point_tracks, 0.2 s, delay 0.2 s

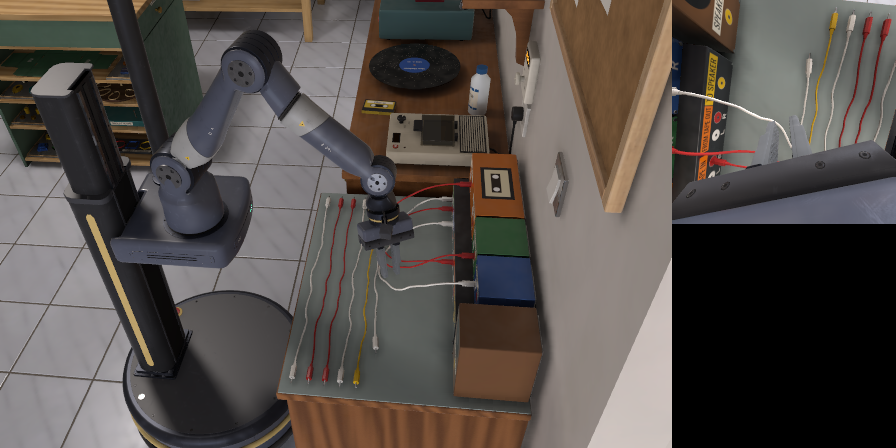R 119 100 1402, 14 89 43, -95 25 -20, 18. Base. Camera 1154, -5 -73 -68
0: (383.3, 219.7, 1.350)
1: (397.2, 266.2, 1.406)
2: (381.2, 270.8, 1.399)
base: (0.000, 0.000, 0.000)

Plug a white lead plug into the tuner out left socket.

0: (374.3, 265.6, 1.313)
1: (384.2, 314.8, 1.362)
2: (366.5, 315.5, 1.363)
